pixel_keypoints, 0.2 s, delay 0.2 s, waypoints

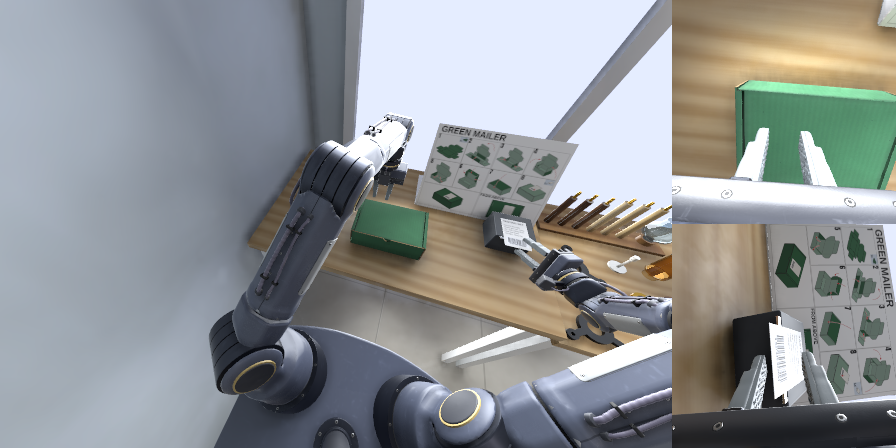R 570 70 677, -13 -55 82, 11 -83 -54, 35. L 149 -98 735, -1 61 79, 95 25 -19, 30. Base. Camera 1447, 0 -61 -79

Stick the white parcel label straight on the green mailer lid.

R721572512679540510689518510 L551409500551457500537452501 B500500500
